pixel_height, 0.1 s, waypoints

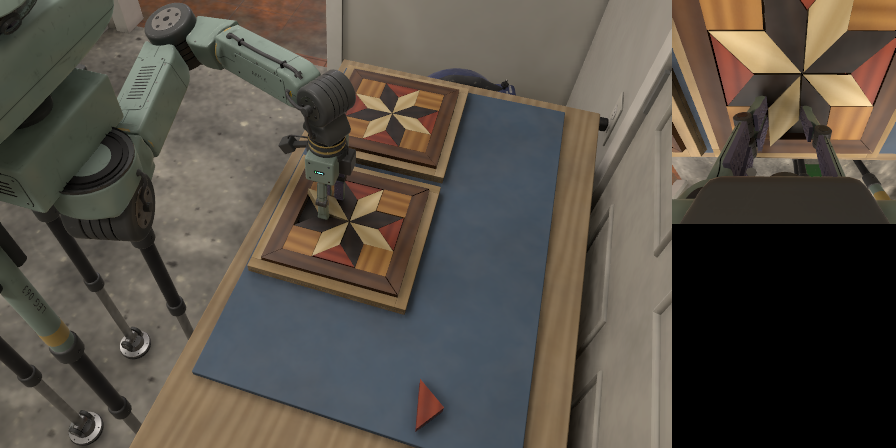R -18 819 688, 0 100 1, -32 0 -95, 42. Base. Camera 878, 0 79 61, 100 0 0

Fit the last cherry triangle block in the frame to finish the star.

R327198062499500500500 B500500500
